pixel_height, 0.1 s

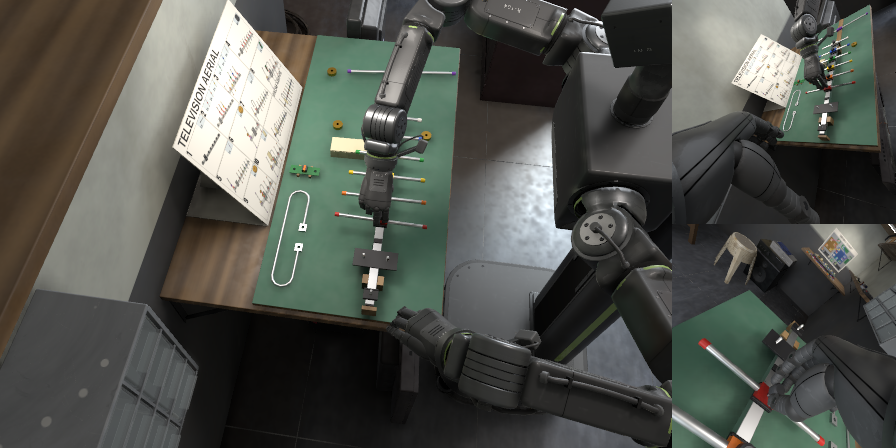R 71 1039 622, 0 100 0, -16 0 -99, 8, tips 13 28 104, 20 49 105, 5 49 105, -9 35 47, -18 35 43. L 118 820 266, 0 100 0, 58 0 -82, 81, tips 13 10 103, 18 -89 104, 3 -90 105, -11 -90 102, -24 -88 86. Base. Camera 1122, -2 87 50, 100 2 0

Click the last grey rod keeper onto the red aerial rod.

R380215076500500500492t501512496i498493497m500493497r500501500l500501500 L428344302500500500500 B500500500
